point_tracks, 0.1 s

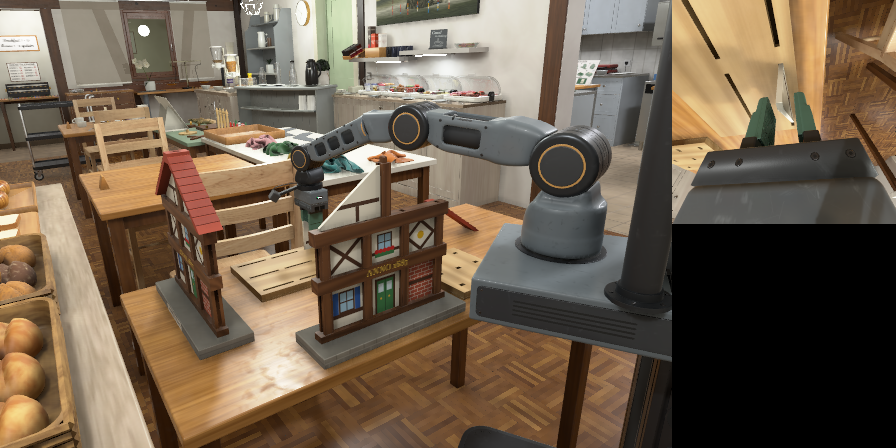R -66 0 1312, 4 94 33, -54 -26 80, 26. Base. Camera 521, -4 -94 -33
0: (308.7, 180.7, 1.272)
1: (315.3, 225.2, 1.293)
2: (306.9, 220.8, 1.331)
base: (0.000, 0.000, 0.000)

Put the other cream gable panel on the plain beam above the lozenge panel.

0: (308.9, 184.0, 1.275)
1: (313.1, 227.1, 1.307)
2: (309.4, 225.1, 1.323)
